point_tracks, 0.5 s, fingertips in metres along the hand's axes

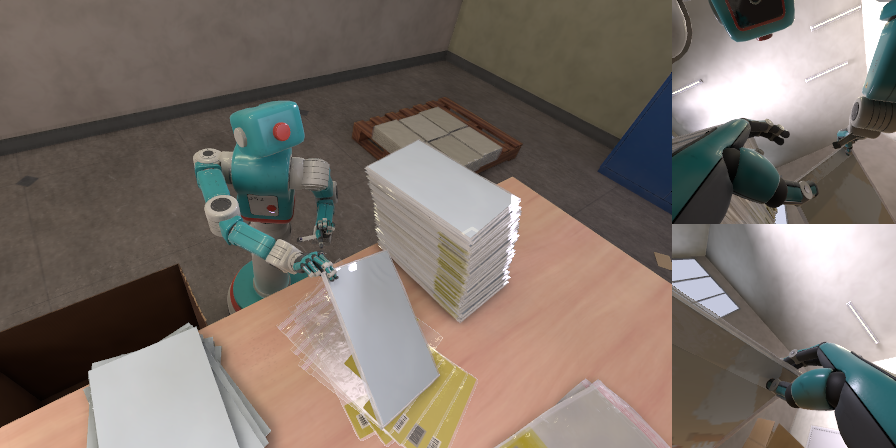R -9 109 718, 65 64 -40, 16 -64 -75, 3, tips 11 28 82, 16 40 83, 4 42 82, -7 29 37, -14 28 34. L -38 34 991, 6 47 -88, -9 88 46, 47, tips 10 -2 82, 16 -59 83, 4 -59 83, -6 -26 44, -14 -26 39. Camera 1531, 10 -69 -71
0: (293.5, 238.4, 0.766)
1: (329.7, 281.5, 0.727)
2: (331.5, 275.3, 0.709)
3 thumb: (0.011, 0.028, 0.082)
4 index: (0.016, 0.040, 0.083)
5 middle: (0.004, 0.042, 0.082)
6 ring: (-0.007, 0.029, 0.037)
7 little: (-0.014, 0.028, 0.034)
10: (319.8, 215.6, 1.096)
11: (320.1, 246.1, 1.006)
12: (321.8, 224.7, 0.975)
13 thumb: (0.010, -0.002, 0.082)
14 index: (0.016, -0.059, 0.083)
15 middle: (0.004, -0.059, 0.083)
16 ring: (-0.006, -0.026, 0.044)
17 little: (-0.014, -0.026, 0.039)

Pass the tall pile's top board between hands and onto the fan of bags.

0: (288.7, 246.3, 0.791)
1: (323.3, 288.6, 0.753)
2: (324.7, 283.8, 0.737)
3 thumb: (0.013, 0.037, 0.079)
4 index: (0.014, 0.035, 0.081)
5 middle: (0.003, 0.036, 0.079)
15 middle: (0.004, -0.060, 0.083)
16 ring: (-0.007, -0.026, 0.044)
17 little: (-0.014, -0.025, 0.039)
